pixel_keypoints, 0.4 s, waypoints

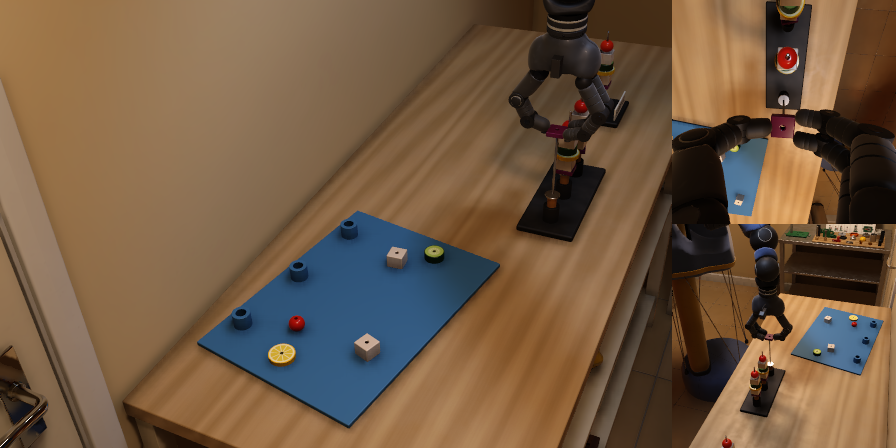R 367 -151 1381, 8 81 58, 88 22 -43, 25, tips 0 -26 158, 15 22 160, -15 22 160. Base. Camera 897, -8 -81 -58

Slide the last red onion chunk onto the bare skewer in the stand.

R723307524708400520726405525t500502499i500499499m500498499 B500500500
